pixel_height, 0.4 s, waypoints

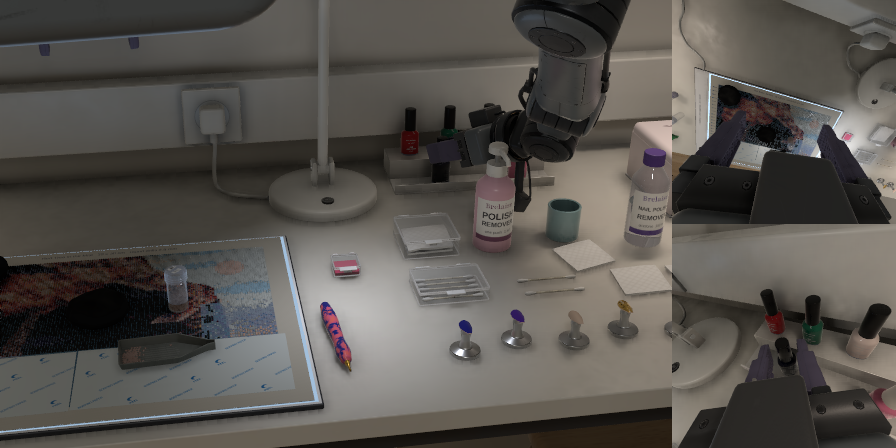R 157 548 1315, -57 42 70, 78 1 63, 33. L -302 333 1151, 0 100 0, 97 0 25, 94. Base. Camera 607, 0 45 89, 100 1 0

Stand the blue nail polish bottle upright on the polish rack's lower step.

R450144069500500500500 L088039274 B500500500
